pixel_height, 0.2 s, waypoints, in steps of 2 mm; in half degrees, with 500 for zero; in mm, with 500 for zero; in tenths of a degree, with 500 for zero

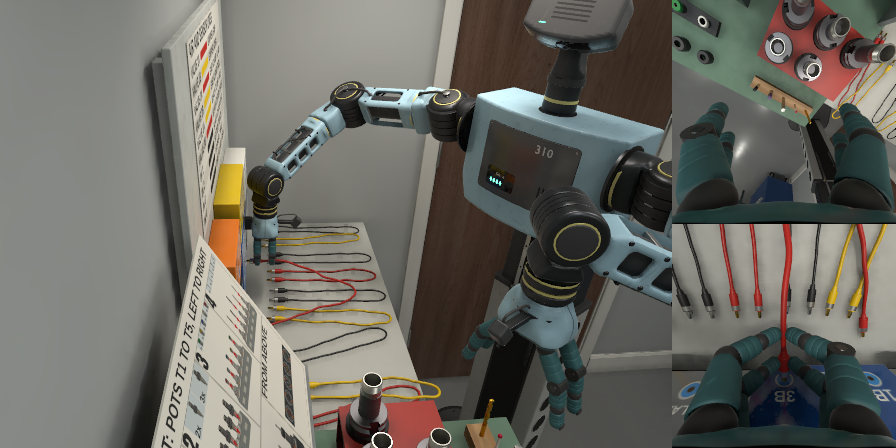R -149 738 1096, -3 100 0, 12 0 -99, 3, tips 19 -10 130, 19 9 130, -19 11 129, -19 -12 129. L 258 471 459, 0 100 0, -60 0 80, 112, tips 19 66 131, 19 -66 131, -19 -66 131, -19 66 131. Base. Camera 1646, 3 49 87, 100 -5 0

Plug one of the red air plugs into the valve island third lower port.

R263258454500500500497t500519490i500472483m500475485r500525486 L518375588500500500500 B500500500
